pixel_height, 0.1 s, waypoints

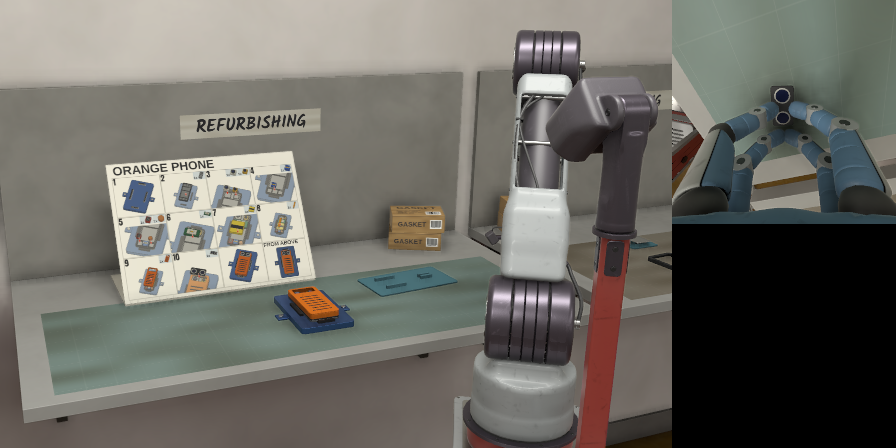R 405 644 1654, 0 100 0, -14 -1 99, 10, tips 18 -13 146, 18 13 146, -18 6 146, -18 -5 146. Base. Camera 661, 0 29 96, 100 -1 0

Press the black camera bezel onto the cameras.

R522287024500500500490t500507498i500489496m500488495r500512495 B500500500
